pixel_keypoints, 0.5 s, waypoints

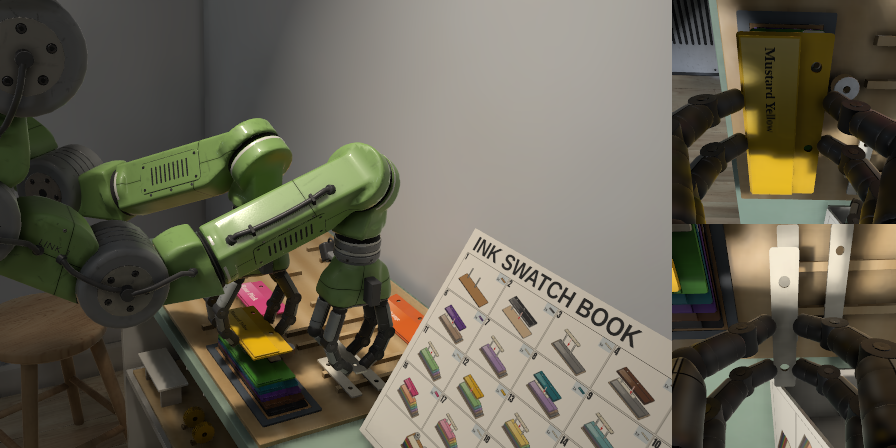R 18 178 1037, -6 92 38, 88 -14 46, 10, tips 19 -12 145, 18 14 146, -18 13 145, -18 -13 145. L -118 144 1088, -6 92 38, 88 -13 46, 52, tips 18 34 146, 18 -35 146, -18 -34 146, -18 34 146. Base. Camera 1368, 5 -92 -38

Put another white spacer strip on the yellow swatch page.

R518577500505698502519693498t500524487i500465479m500465479r500535479 L417540502435649499397661505t500486497i500521495m500520496r500480495 B500500500
